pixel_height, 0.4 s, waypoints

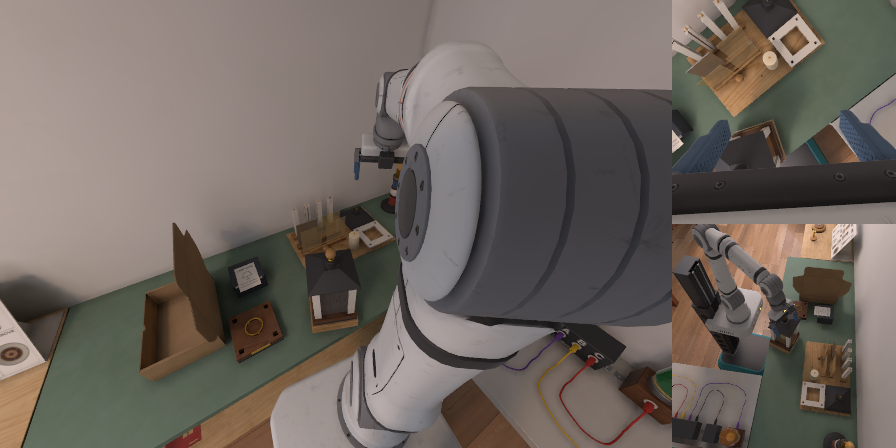R 116 307 535, 2 93 36, 100 1 -8, 110. Base. Camera 799, 0 67 74, 100 0 0

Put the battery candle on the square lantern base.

R377175492499501500500 B531496569
